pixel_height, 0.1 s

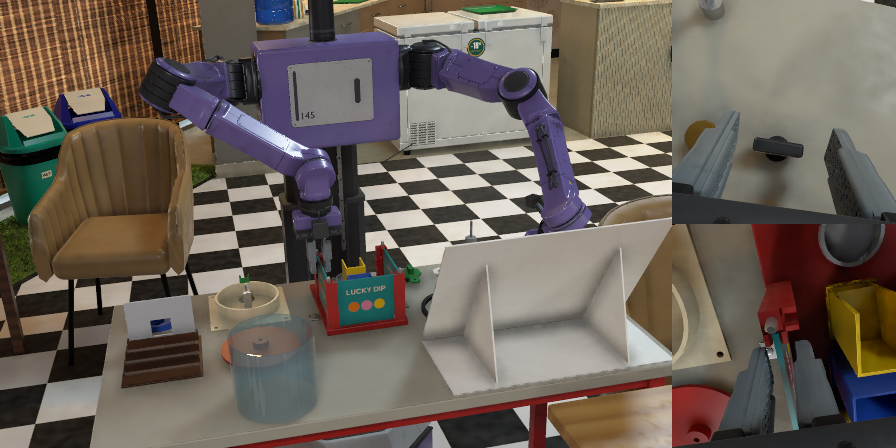R -69 666 1487, 0 100 0, 98 0 19, 20. L 395 710 1530, -11 79 60, 98 0 19, 67. Base. Camera 770, -2 36 93, 100 5 0

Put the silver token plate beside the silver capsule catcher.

R310251139500491500500 L534264060 B500500500
